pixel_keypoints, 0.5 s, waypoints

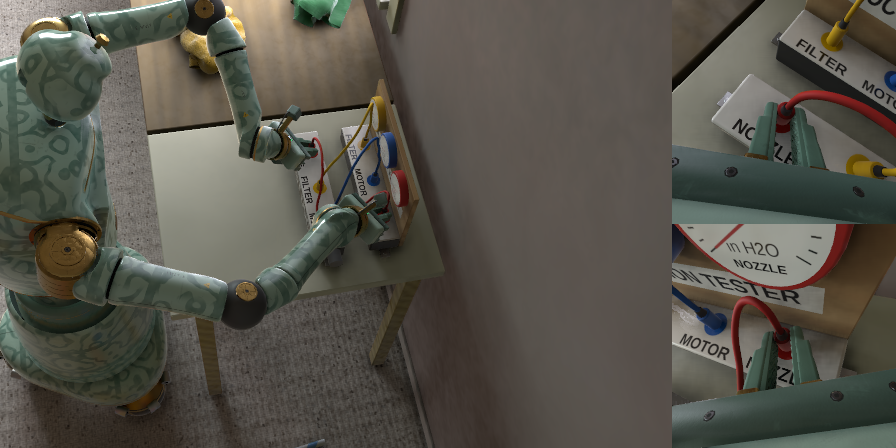R 107 -25 1819, 53 -14 84, 65 70 -30, 15. L -63 -179 1887, 52 -2 85, 57 75 -33, 15. Base. Camera 1652, 9 -47 -88

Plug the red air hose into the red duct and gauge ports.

R519500513540488513547496515 L444388511474399513470390510 B500500500
